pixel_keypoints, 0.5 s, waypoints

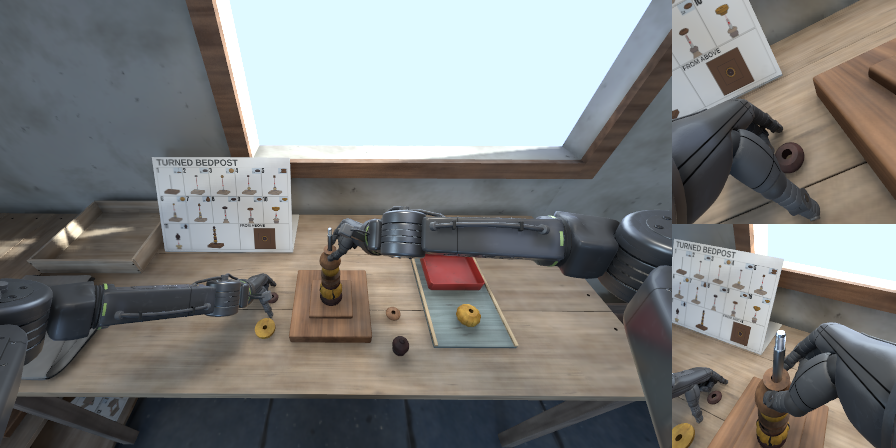R -10 56 570, -57 62 54, -4 -67 74, 14, tips 13 19 105, 13 54 105, 5 37 58, -8 33 52, -18 33 47. L -177 203 731, 31 68 66, 9 67 -74, 59, tips 13 12 103, 13 -84 105, 5 -37 62, -8 -34 54, -18 -33 49. Base. Head 0 42. Camera 1432, 0 -74 -67

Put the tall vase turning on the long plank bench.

R529484499495543508494533490t501517496i503484494m500500497r500500498l500501497 L413571499434623507437592491t500486503i500507501m500500499r500500501l500500500 B500500500 E499500
